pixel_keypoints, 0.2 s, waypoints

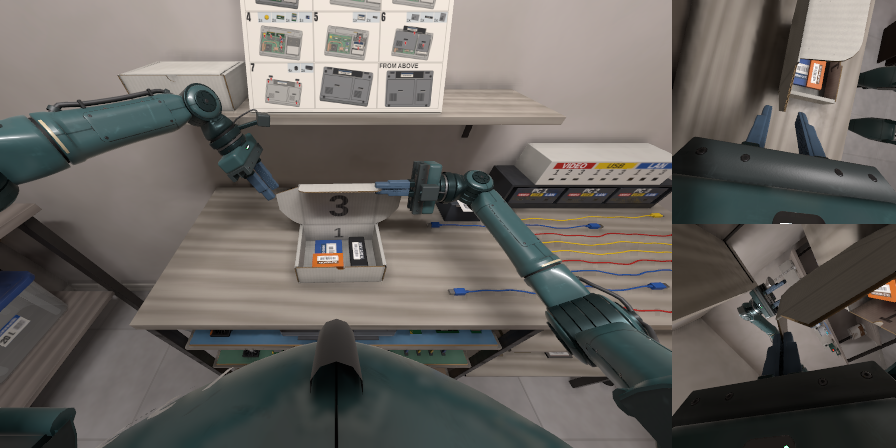R 99 -81 502, -100 0 0, 0 90 43, 2. L -157 -84 541, 46 65 61, 1 68 -73, 34. Base. Head 0 45. Camera 1319, 0 -71 -71

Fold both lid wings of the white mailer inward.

R595449507542445509542454507 L408400539440469536444450533 B500500500 E500500
